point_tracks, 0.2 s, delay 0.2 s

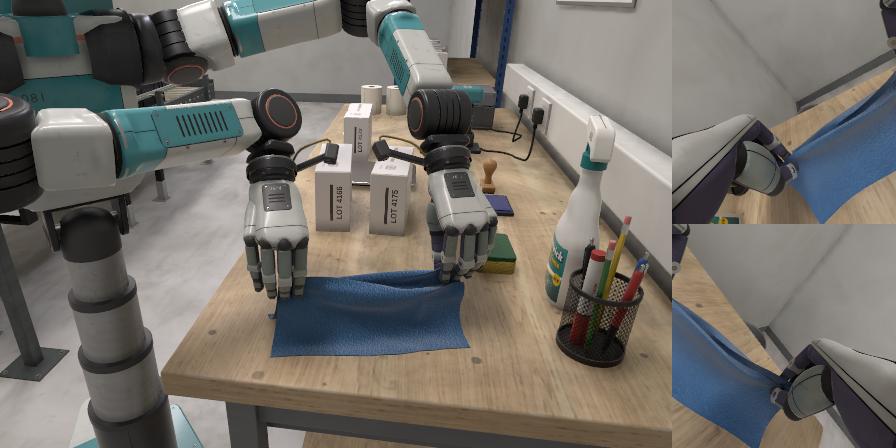R -57 80 633, 1 92 39, 18 38 -91, 0, tips 22 42 121, 21 57 122, 4 55 123, -12 56 119, -28 57 107. L 152 64 670, 1 91 41, -19 -40 90, 0, tips 22 -42 121, 21 -58 122, 4 -55 123, -13 -56 119, -28 -57 107. Camera 1319, 0 -91 -42
0: (287.4, 197.9, 0.587)
1: (290.6, 280.8, 0.642)
2: (292.2, 288.4, 0.624)
3: (0.022, 0.042, 0.121)
4: (0.021, 0.057, 0.122)
5: (0.004, 0.055, 0.123)
6: (-0.012, 0.056, 0.119)
7: (-0.028, 0.057, 0.107)
10: (453.3, 187.0, 0.621)
11: (442.4, 265.7, 0.679)
12: (448.1, 272.7, 0.661)
13: (0.022, -0.042, 0.121)
14: (0.021, -0.058, 0.122)
15: (0.004, -0.055, 0.123)
16: (-0.013, -0.056, 0.119)
17: (-0.028, -0.057, 0.107)

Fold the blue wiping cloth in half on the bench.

0: (308.1, 165.1, 0.556)
1: (310.6, 257.4, 0.607)
2: (315.4, 263.7, 0.589)
3: (0.022, 0.045, 0.120)
4: (0.021, 0.056, 0.122)
10: (470.6, 148.1, 0.619)
11: (458.4, 231.4, 0.674)
12: (466.7, 236.9, 0.656)
13: (0.021, -0.045, 0.120)
14: (0.021, -0.056, 0.122)
